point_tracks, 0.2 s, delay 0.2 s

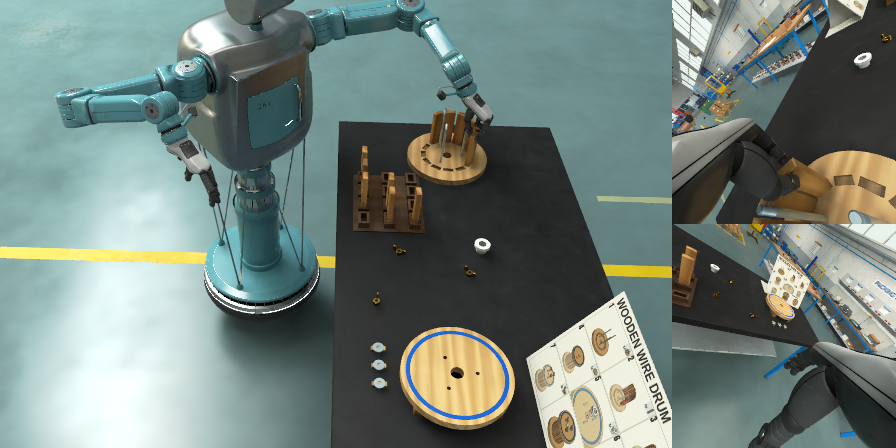R -337 -89 1600, -2 72 69, 69 51 -51, 96, tips 15 -12 123, 21 106 124, 4 106 125. L 435 -277 1995, -2 71 70, -84 -39 37, 3, tips 15 -33 124, 16 -57 125, 6 -45 63. Base. Camera 2157, 2 -72 -69
0: (194.4, 149.2, 1.517)
1: (187.3, 176.4, 1.629)
2: (214.3, 198.9, 1.570)
3: (0.015, -0.012, 0.123)
4: (0.021, 0.106, 0.124)
5: (0.004, 0.106, 0.125)
10: (481.1, 102.1, 1.911)
11: (470.7, 133.3, 1.999)
12: (477.5, 135.8, 1.991)
13: (0.015, -0.033, 0.124)
14: (0.016, -0.057, 0.125)
15: (0.006, -0.045, 0.063)
base: (0.000, 0.000, 0.000)

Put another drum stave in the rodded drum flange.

0: (194.3, 149.2, 1.517)
1: (187.3, 176.5, 1.630)
2: (214.3, 198.9, 1.571)
10: (481.1, 102.0, 1.911)
11: (470.5, 133.1, 1.999)
12: (477.7, 135.8, 1.990)
13: (0.015, -0.032, 0.124)
14: (0.016, -0.059, 0.125)
